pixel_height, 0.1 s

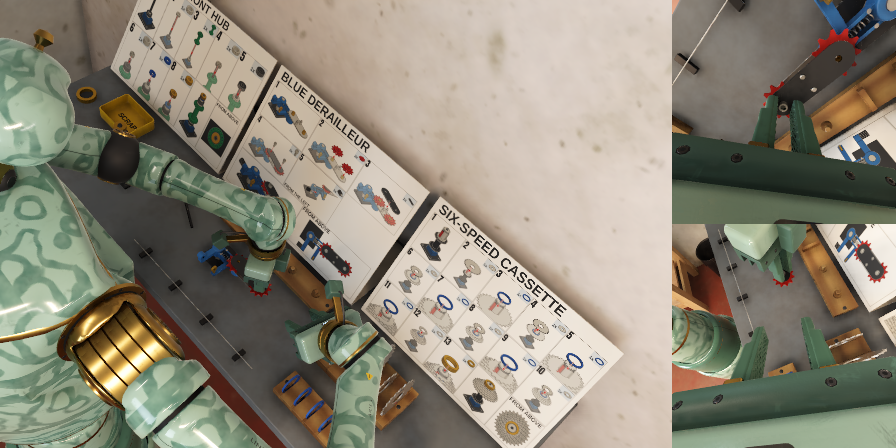R 106 1144 621, -37 71 60, 85 -1 52, 38. L 31 1242 756, 0 100 0, 23 0 97, 16. Base. Camera 1314, 12 80 59, 99 -14 0

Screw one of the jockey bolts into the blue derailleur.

R302320170 L260280072500439500500
